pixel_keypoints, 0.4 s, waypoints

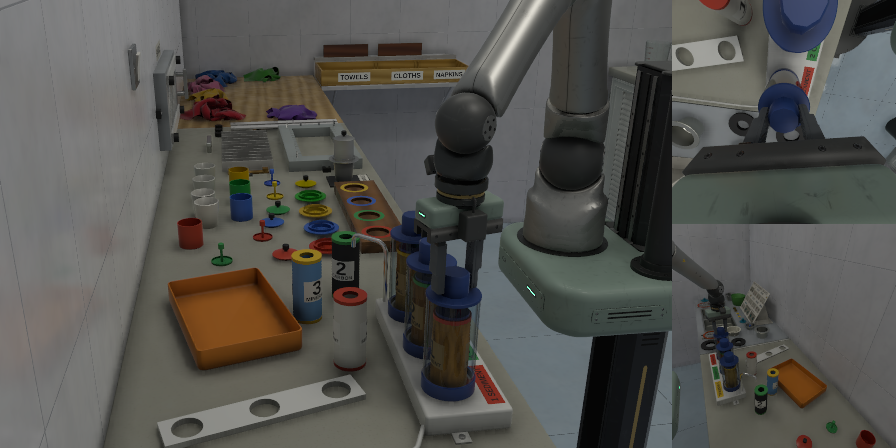R 165 79 1019, 0 93 37, 93 -14 35, 41. Base. Camera 660, 0 -93 -37

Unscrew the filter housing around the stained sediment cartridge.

R622462500603590497630576503 B500500500
